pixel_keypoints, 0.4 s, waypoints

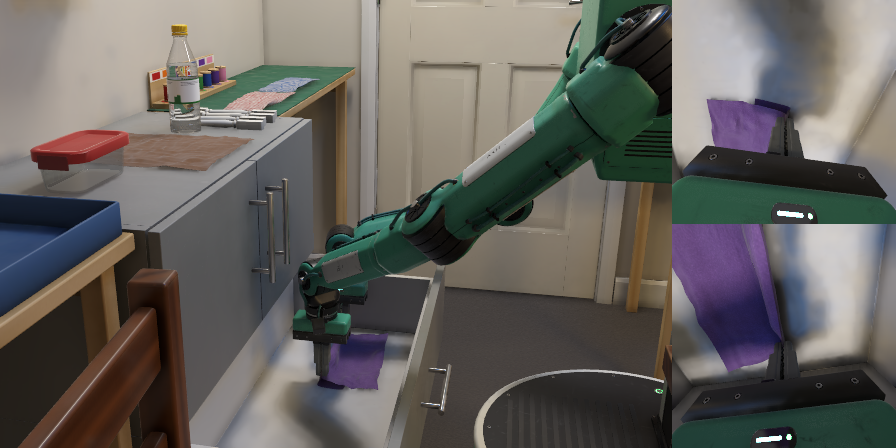R 15 240 1765, 1 95 32, -97 -6 22, 2. L -28 299 1582, 1 95 32, -98 -7 21, 2. Base. Camera 1127, 0 -95 -32

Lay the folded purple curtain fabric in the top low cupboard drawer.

R503585502506657503500656502 L482640503480718502487719503 B500500500
